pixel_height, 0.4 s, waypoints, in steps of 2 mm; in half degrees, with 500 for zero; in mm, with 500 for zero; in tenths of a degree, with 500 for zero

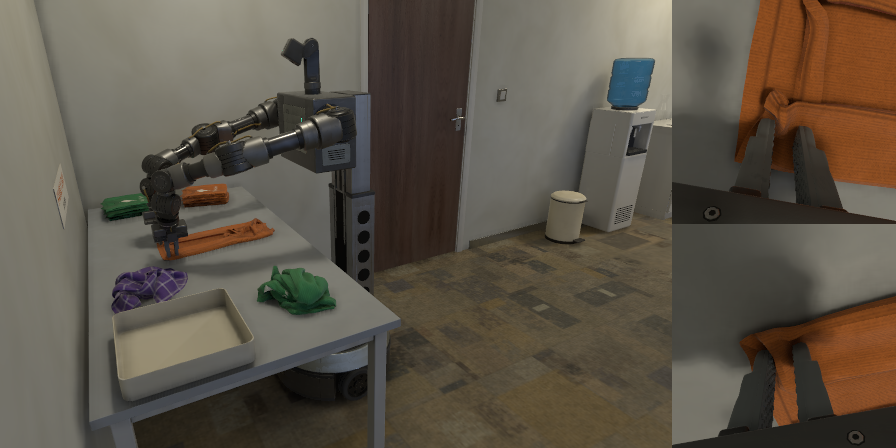R -669 656 1573, 12 97 -23, 88 0 47, 16. L -598 654 1459, -13 97 23, 88 0 47, 16. Base. Camera 1454, -1 36 93, 100 2 0

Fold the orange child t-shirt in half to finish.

R165241396500500499491 L173253397500500499489 B500500500
